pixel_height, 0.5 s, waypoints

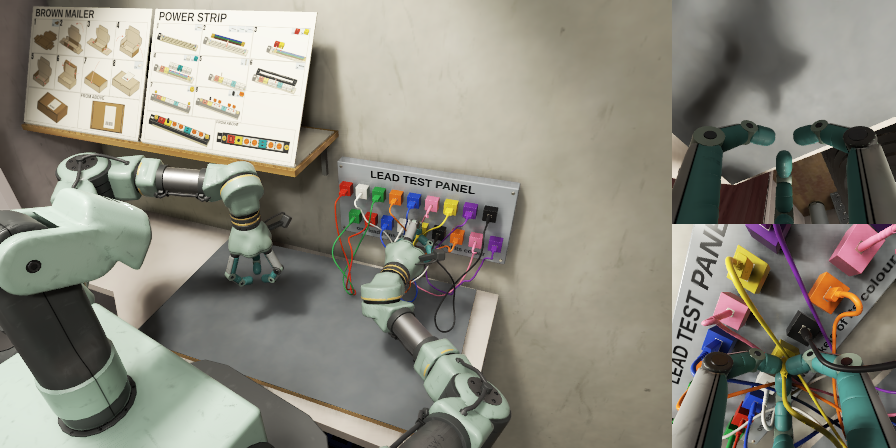R 160 623 867, 44 -1 90, 1 100 1, 6, tips 0 -11 131, 8 6 131, -10 5 132. L -210 657 768, 0 100 0, 92 0 -38, 23, tips 0 20 133, 17 -10 133, -17 -9 133. Base. Camera 799, -3 56 83, 100 6 0

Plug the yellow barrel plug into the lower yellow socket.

R418232176500500499516t500492501i508503501m493505501 L257278142500500500536t500517506i516490507m484490507 B500499500
